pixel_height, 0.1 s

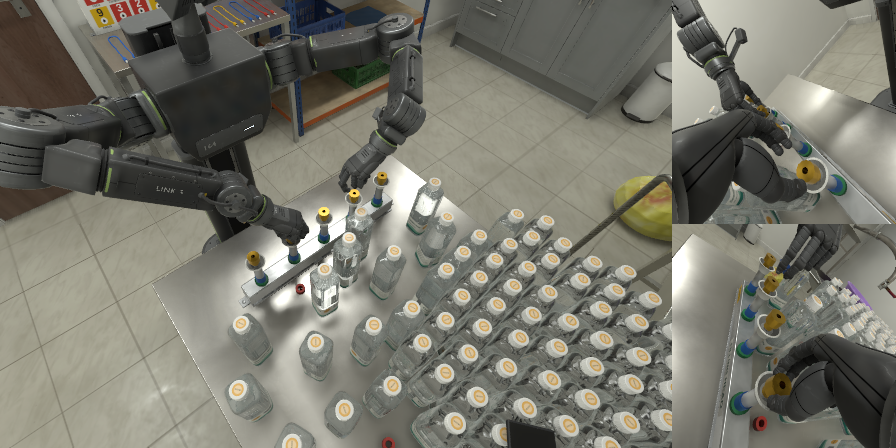R -91 656 423, -1 100 -1, 99 1 14, 19, tips 12 24 104, 21 56 105, 5 56 105, -9 36 47, -18 35 43. L 64 614 551, 0 100 0, 88 0 48, 37, tips 13 -14 105, 20 -64 106, 5 -64 105, -8 -34 55, -18 -33 50. Base. Camera 823, 2 82 57, 100 -3 0

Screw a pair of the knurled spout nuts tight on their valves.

R290234166501538500485t502520493i498491498m499491497r500500500l500500500 L355182208500500500499t500500500i500500500m500499500l499500499 B500500500
